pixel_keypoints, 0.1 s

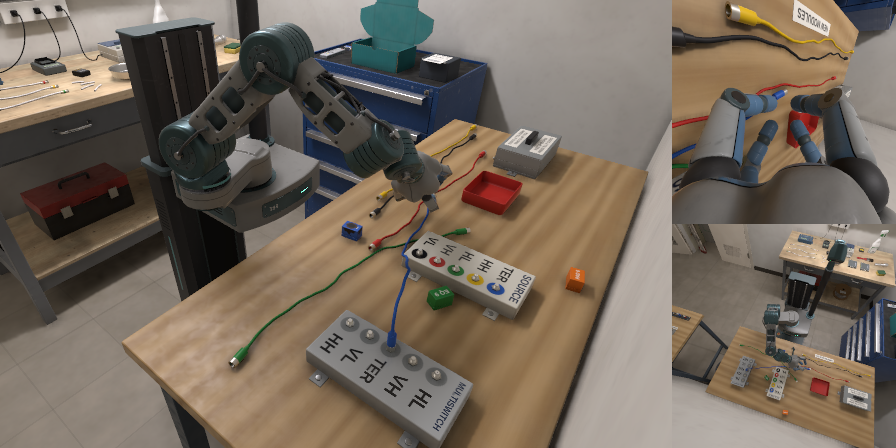R 213 -86 1007, 39 15 91, 85 -43 -29, 32, tips 0 -26 157, 25 0 157, 0 26 157, -26 0 157. Base. Camera 583, 2 -81 -58

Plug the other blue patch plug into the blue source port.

R579434507577460508600442507t500499500i500500500m500499500r500500500 B500500500
